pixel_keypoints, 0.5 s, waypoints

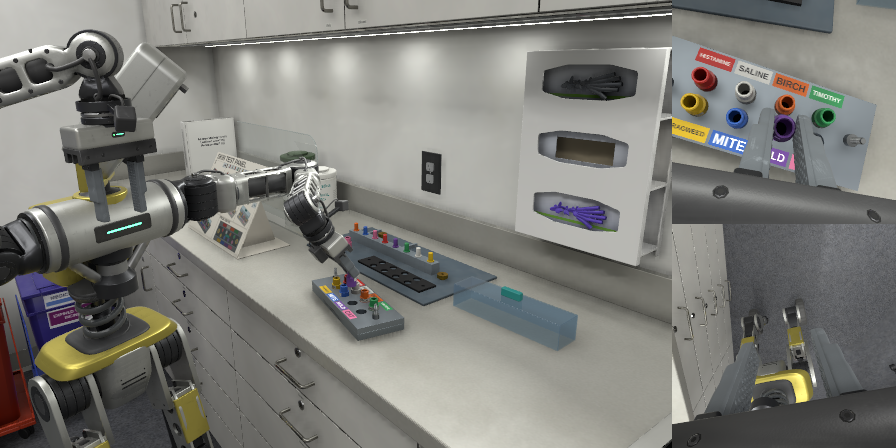R -306 -23 770, 4 95 31, -63 26 -73, 47. L 34 108 1265, 52 68 51, 48 26 -84, 18. Base. Camera 610, -4 -95 -31

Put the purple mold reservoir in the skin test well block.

R271348500307467500264483500 L486530505516583510512578499 B500500500
